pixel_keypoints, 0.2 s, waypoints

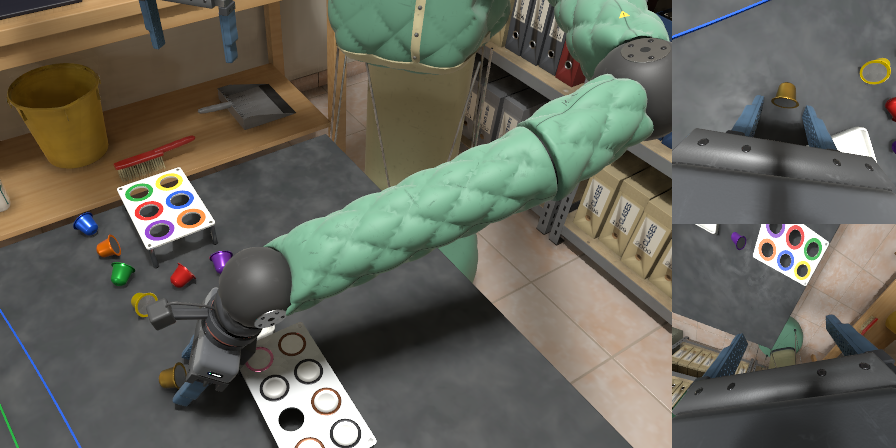R -207 -260 865, 0 71 70, -94 -24 25, 110. L -194 197 778, -52 61 59, -1 -70 71, 56. Camera 707, 0 -71 -70

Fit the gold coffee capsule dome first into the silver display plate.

R342123500 L389653500355696490348749510
